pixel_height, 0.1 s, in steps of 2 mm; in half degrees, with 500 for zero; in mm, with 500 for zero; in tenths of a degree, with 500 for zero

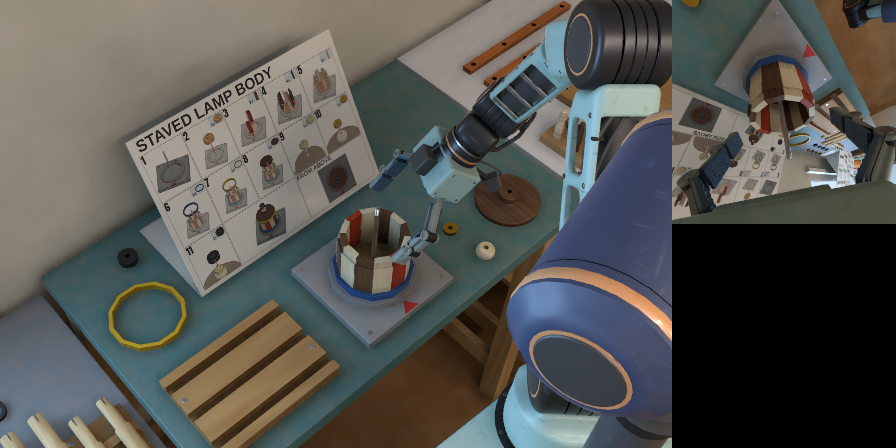R 91 1075 849, -56 82 -11, 20 1 -98, 138. Base. Camera 2028, 1 78 62, 100 -1 0

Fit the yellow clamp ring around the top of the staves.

R354232475501499492500 B500500500
